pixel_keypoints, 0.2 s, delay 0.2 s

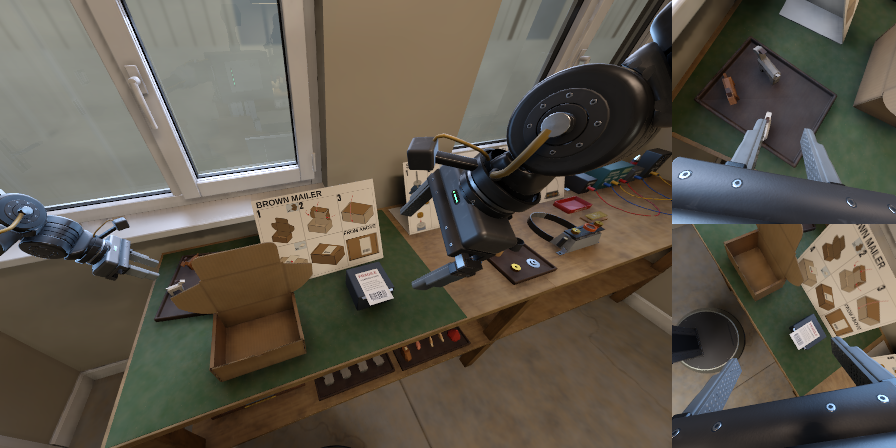R 117 28 345, -32 50 81, 1 -85 53, 110. L -520 129 668, 45 48 76, 52 54 -66, 43. Base. Camera 685, 0 -76 -65

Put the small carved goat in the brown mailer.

R646454501 L278553578323587570323565566 B500500500
